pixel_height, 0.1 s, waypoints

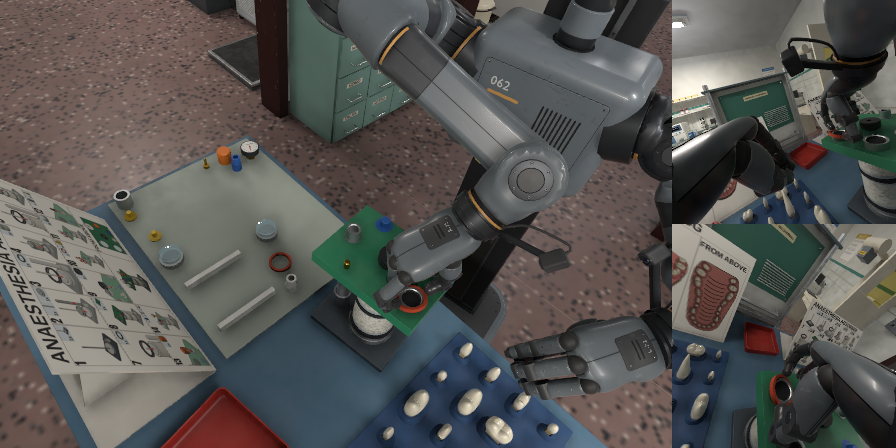R 138 506 290, -3 100 -3, -96 -4 -27, 23, tips 16 19 108, 26 73 108, 6 45 64, -14 43 57. L 261 487 202, -55 82 15, 77 44 46, 0, tips 16 -38 123, 24 -49 124, 6 -50 124, -13 -51 121. Base. Camera 723, 6 77 63, 100 -7 0

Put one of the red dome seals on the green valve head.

R407299210501500498485t502503499i500497499m500500500r500500500 L519357236500500500500t500497499i500497500m500500499r499499500 B500500500
